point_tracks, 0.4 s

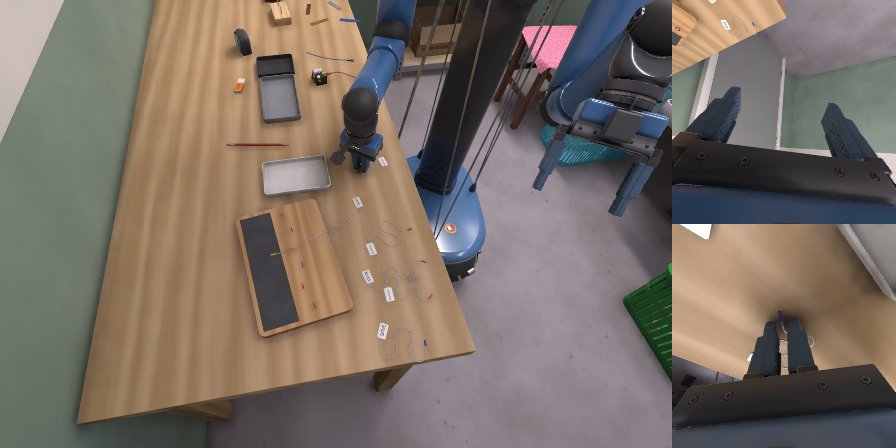R 68 -158 955, 8 41 91, -88 -41 26, 14. L 350 -44 519, -28 91 32, 88 37 -30, 94. Camera 739, 0 -53 -85
0: (360.0, 135.3, 0.846)
1: (366.3, 166.1, 0.951)
2: (354.9, 161.4, 0.959)
10: (621.0, 109.4, 0.481)
11: (621.1, 207.1, 0.502)
12: (535.8, 179.5, 0.536)

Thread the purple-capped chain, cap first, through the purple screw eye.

0: (360.0, 135.7, 0.847)
1: (363.9, 165.5, 0.953)
2: (357.2, 162.7, 0.959)
10: (620.9, 109.6, 0.481)
11: (620.9, 207.3, 0.502)
12: (535.7, 179.8, 0.536)
